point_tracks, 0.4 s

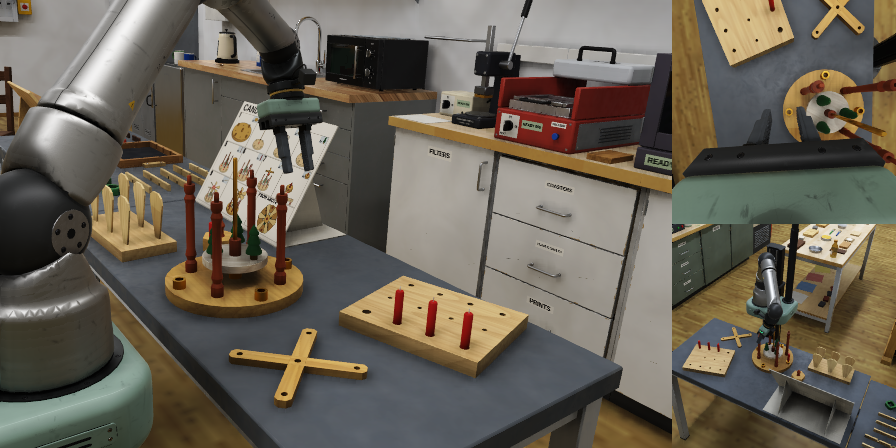R -70 -108 1167, 15 99 4, -80 15 -58, 36. Base. Camera 494, 5 -95 -31
0: (286.8, 100.2, 1.163)
1: (309.4, 163.2, 1.183)
2: (284.3, 166.0, 1.151)
base: (0.000, 0.000, 0.000)

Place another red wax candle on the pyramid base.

0: (323.5, 125.2, 1.115)
1: (347.7, 190.2, 1.132)
2: (322.6, 194.0, 1.100)
